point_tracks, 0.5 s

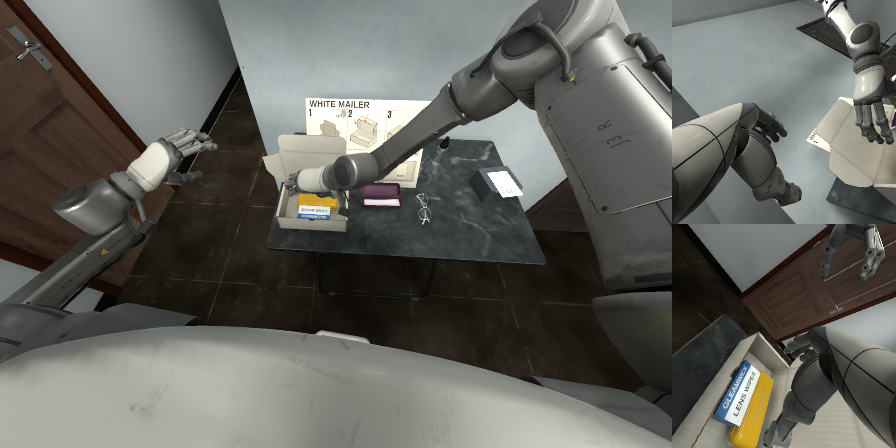R -72 -89 714, -2 14 99, -99 -17 1, 104, tips 8 -15 130, 25 116 132, 7 118 133, -11 118 129. L -329 -158 580, 35 -31 88, -55 70 46, 78, tips 11 -4 134, 25 -98 136, 6 -98 135, -11 -99 131. Base. Camera 702, 0 -53 -85
0: (307.5, 181.5, 0.595)
1: (331.3, 197.5, 0.713)
2: (291.6, 190.6, 0.714)
3: (0.008, -0.015, 0.130)
4: (0.025, 0.116, 0.132)
5: (0.007, 0.118, 0.133)
6: (-0.011, 0.118, 0.129)
10: (152.6, 163.5, 0.473)
11: (197.5, 175.2, 0.602)
12: (208.8, 142.8, 0.557)
13: (0.011, -0.004, 0.134)
14: (0.025, -0.098, 0.136)
15: (0.006, -0.098, 0.135)
16: (-0.011, -0.099, 0.131)
base: (0.000, 0.000, 0.000)

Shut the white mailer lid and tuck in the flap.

0: (324.9, 168.7, 0.561)
1: (338.6, 187.2, 0.689)
2: (300.9, 167.0, 0.670)
3: (0.008, -0.010, 0.133)
4: (0.025, 0.110, 0.136)
5: (0.007, 0.110, 0.135)
6: (-0.011, 0.110, 0.131)
10: (183.2, 158.0, 0.489)
11: (220.5, 170.3, 0.617)
12: (233.6, 138.6, 0.572)
13: (0.011, -0.003, 0.133)
16: (-0.011, -0.098, 0.131)
